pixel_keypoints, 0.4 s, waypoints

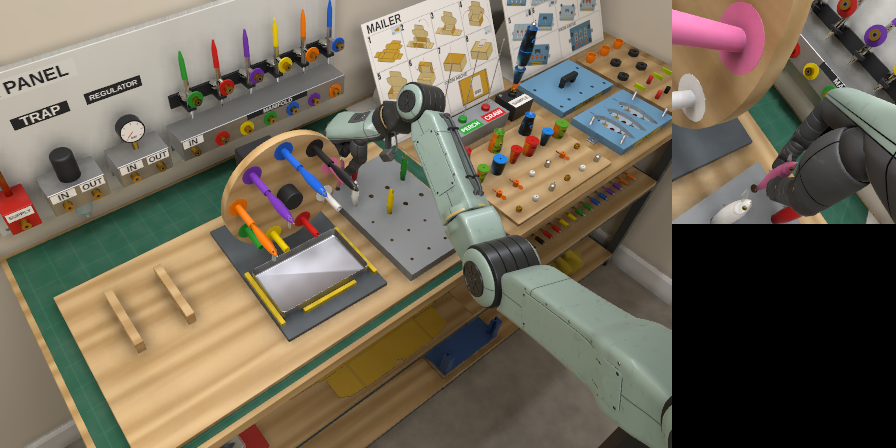R 10 -122 1226, -11 59 80, -88 -43 19, 0, tips 19 40 149, 22 66 151, 8 52 83, -14 48 74. Base. Camera 1732, 3 -67 -74

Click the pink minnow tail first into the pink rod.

R527360456515408471509404467t502511497i502489496m500500495r500501496 B500500500
